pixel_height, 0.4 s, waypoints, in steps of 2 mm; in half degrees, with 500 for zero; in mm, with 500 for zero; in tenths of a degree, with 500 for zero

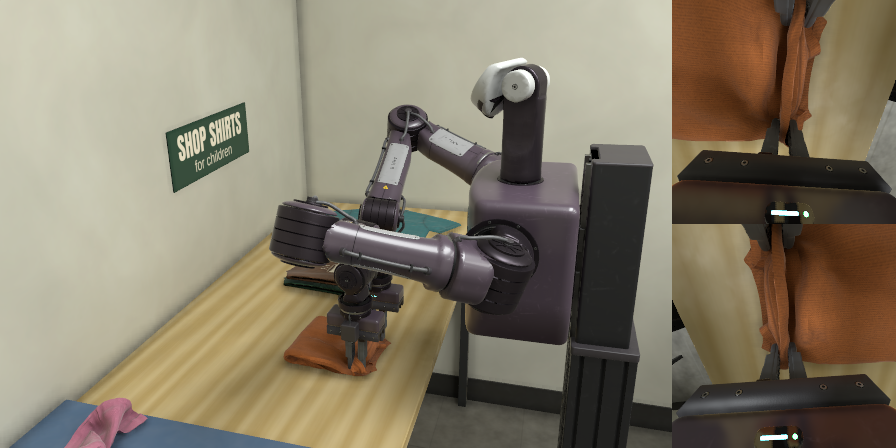R 65 739 1280, -1 100 0, -93 -1 36, 11. L 15 740 1161, -1 100 1, 93 1 -37, 12. Base. Camera 1539, -1 35 94, 100 4 0

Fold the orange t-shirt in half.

R377334398499500500495 L356364399498501500492 B500500500
